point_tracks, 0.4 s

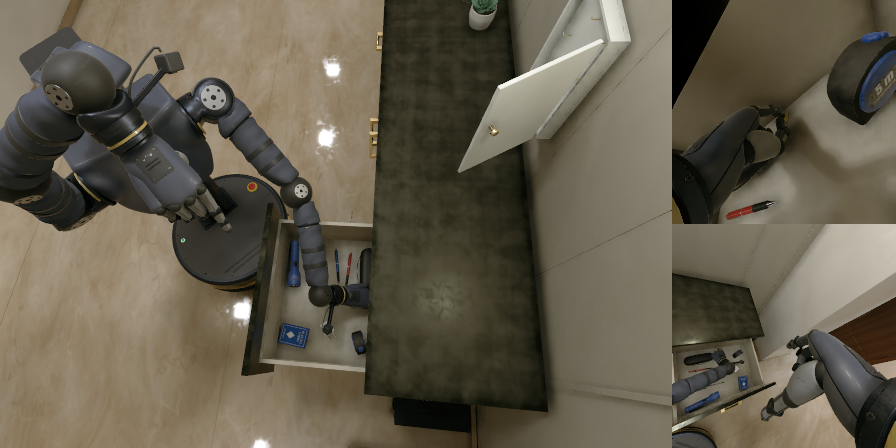R -208 -36 590, 8 34 94, 64 70 -31, 72, tips 15 -12 123, 15 106 124, 6 43 74, -10 40 66, -22 39 60. L 93 264 1262, 19 21 96, -98 2 19, 0, tips 33 -79 95, 29 -110 121, 5 -40 64, -10 -37 59, -22 -38 55. Camera 1285, -8 -34 -94
0: (166.2, 163.9, 0.477)
1: (189.7, 181.5, 0.604)
2: (220.4, 220.6, 0.575)
3: (0.015, -0.012, 0.123)
4: (0.015, 0.106, 0.124)
5: (0.006, 0.043, 0.074)
6: (-0.010, 0.040, 0.066)
7: (-0.022, 0.039, 0.060)
10: (357.6, 299.9, 1.147)
11: (359.4, 300.2, 1.264)
12: (365.2, 300.3, 1.261)
13: (0.033, -0.079, 0.095)
14: (0.029, -0.110, 0.121)
15: (0.005, -0.040, 0.064)
16: (-0.010, -0.037, 0.059)
17: (-0.022, -0.038, 0.055)

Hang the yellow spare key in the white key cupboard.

0: (166.6, 164.2, 0.477)
1: (190.0, 181.8, 0.604)
2: (220.7, 220.8, 0.575)
4: (0.016, 0.106, 0.124)
6: (-0.010, 0.040, 0.067)
7: (-0.021, 0.039, 0.060)
10: (350.0, 297.2, 1.154)
11: (352.7, 297.5, 1.271)
12: (358.4, 298.4, 1.267)
13: (0.033, -0.078, 0.095)
14: (0.029, -0.106, 0.122)
16: (-0.010, -0.038, 0.059)
